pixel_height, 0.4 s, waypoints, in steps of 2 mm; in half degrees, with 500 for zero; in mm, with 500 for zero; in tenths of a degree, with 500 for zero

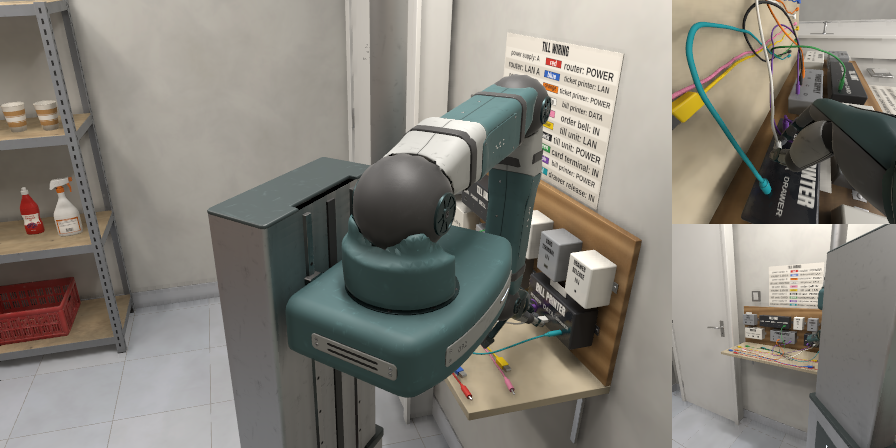R 410 696 1005, 74 66 13, -11 -7 99, 2, tips 15 35 124, 15 60 126, 7 45 65. Base. Camera 1664, -1 41 91, 100 3 0

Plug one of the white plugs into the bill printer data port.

R536318484500500500512t500492500i499508499m500499508 B500500500
